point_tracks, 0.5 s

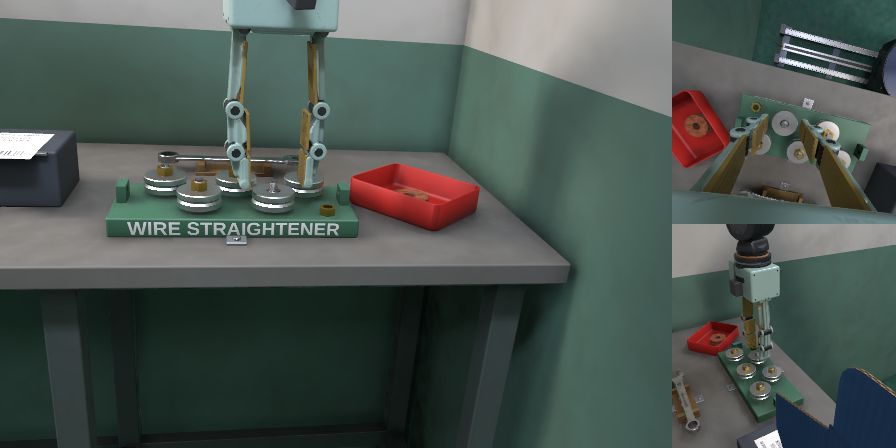R -74 -71 767, -6 93 37, -97 4 -26, 63. Camera 307, 7 -92 -37
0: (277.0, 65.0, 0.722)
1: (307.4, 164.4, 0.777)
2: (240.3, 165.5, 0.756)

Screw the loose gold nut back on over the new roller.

0: (320.7, 47.6, 0.711)
1: (332.3, 146.4, 0.777)
2: (296.0, 153.7, 0.735)
